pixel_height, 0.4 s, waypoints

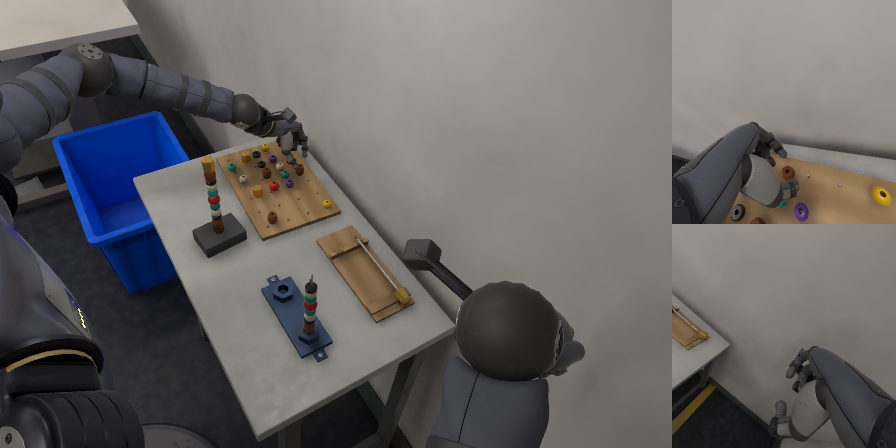R 216 510 267, 0 100 0, 78 0 62, 21, tips 16 22 106, 17 73 107, 6 44 74, -10 40 66, -22 39 59. L -40 827 973, 34 93 -15, -42 0 -91, 20, tips 15 -22 124, 15 -71 125, 6 -44 74, -10 -40 67, -21 -39 60. Base. Camera 895, 5 74 67, 100 -6 0

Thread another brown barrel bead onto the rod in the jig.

R499361385500500500499t500501500i501500500m500500499r500500499l501499500 L299156067500499500500t500500500i500500500r500500500l500500500
